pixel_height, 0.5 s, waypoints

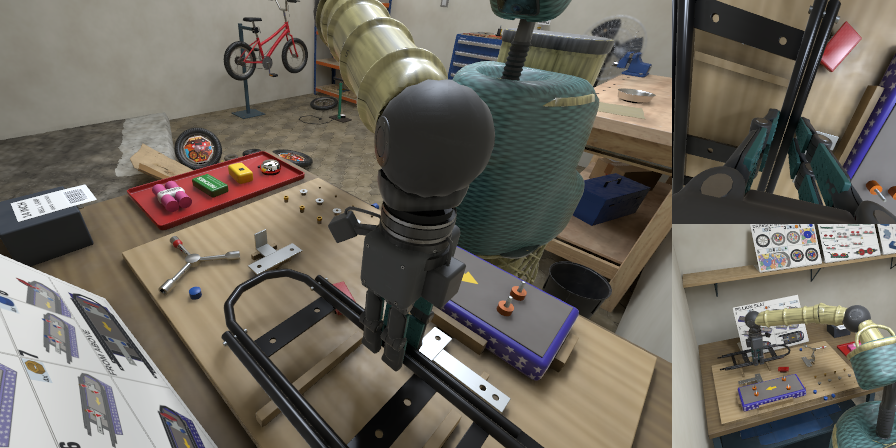R 80 325 257, 1 100 0, 72 0 69, 24. Camera 415, 3 56 83, 100 -5 0

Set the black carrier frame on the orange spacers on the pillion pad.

R446285123499500501488
